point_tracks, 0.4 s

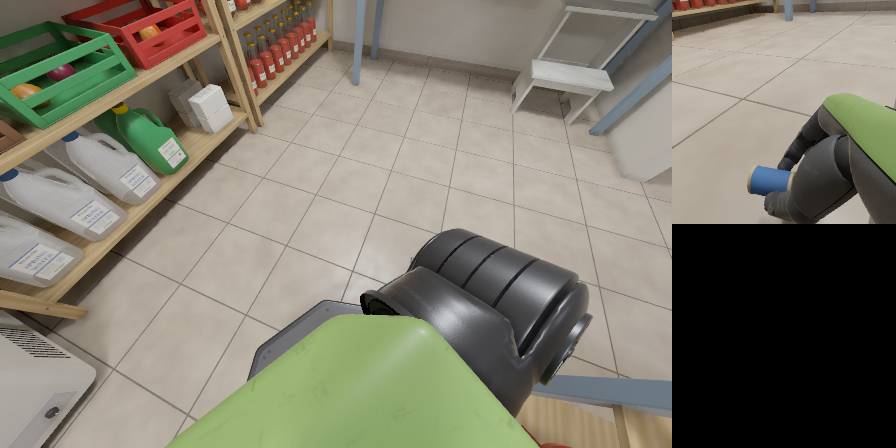R 329 145 882, -60 29 74, 14 -88 45, 10, tips 15 30 125, 15 65 125, 7 45 64, -10 42 57. Base. Camera 894, 0 -53 -85
0: (448.5, 254.3, 0.792)
1: (418.7, 263.6, 0.875)
2: (418.5, 256.2, 0.889)
3: (0.015, 0.030, 0.125)
4: (0.015, 0.065, 0.125)
5: (0.007, 0.045, 0.064)
6: (-0.010, 0.042, 0.057)
base: (0.000, 0.000, 0.000)

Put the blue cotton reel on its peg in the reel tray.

0: (454.4, 248.9, 0.752)
1: (422.5, 257.7, 0.837)
2: (422.4, 252.7, 0.846)
3: (0.015, 0.037, 0.123)
4: (0.016, 0.058, 0.124)
